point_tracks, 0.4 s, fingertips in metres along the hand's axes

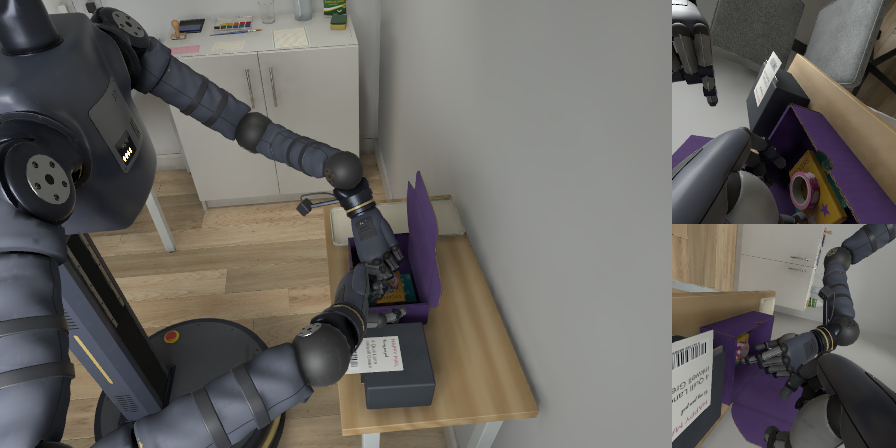R 89 123 736, 81 9 58, -41 -61 67, 20, tips 15 22 124, 15 71 125, 6 44 75, -10 40 66, -21 39 59. L 99 99 902, 46 64 62, -8 -67 74, 35, tips 15 -12 124, 15 -82 125, 6 -43 74, -10 -39 65, -22 -40 57. Base. Camera 755, -4 -73 -68
0: (329.6, 299.0, 0.666)
1: (396.3, 308.0, 0.722)
2: (384.0, 290.0, 0.749)
3 thumb: (0.015, 0.022, 0.124)
4 index: (0.015, 0.071, 0.125)
5 middle: (0.006, 0.044, 0.075)
6 ring: (-0.010, 0.040, 0.066)
7 little: (-0.021, 0.039, 0.059)
10: (359.1, 235.3, 0.828)
11: (382.7, 262.5, 0.923)
12: (387.1, 283.5, 0.882)
13 thumb: (0.015, -0.012, 0.124)
14 index: (0.015, -0.082, 0.125)
15 middle: (0.006, -0.043, 0.074)
16 ring: (-0.010, -0.039, 0.065)
17 little: (-0.022, -0.040, 0.057)
base: (0.000, 0.000, 0.000)

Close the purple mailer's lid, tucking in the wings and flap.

0: (332.0, 299.4, 0.672)
1: (398.0, 308.3, 0.729)
2: (385.7, 290.4, 0.756)
4 index: (0.015, 0.072, 0.125)
10: (343.8, 198.6, 0.824)
11: (372.5, 229.4, 0.916)
12: (375.6, 248.7, 0.874)
15 middle: (0.006, -0.044, 0.074)
16 ring: (-0.010, -0.040, 0.066)
17 little: (-0.021, -0.040, 0.059)
